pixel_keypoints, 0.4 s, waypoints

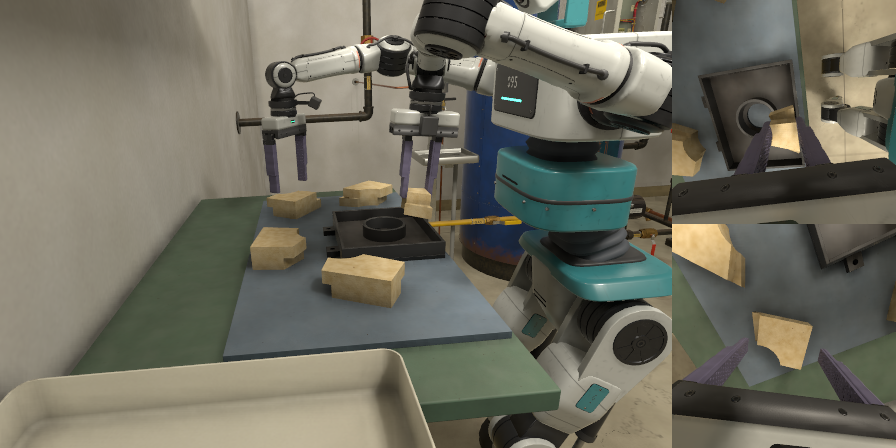R -119 -108 1125, 4 94 33, -45 32 -83, 119. L 167 -67 921, -5 95 32, 100 2 10, 40. Base. Camera 356, -4 -94 -33

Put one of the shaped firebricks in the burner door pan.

R449365500 L585374504590459504566458505 B499500500
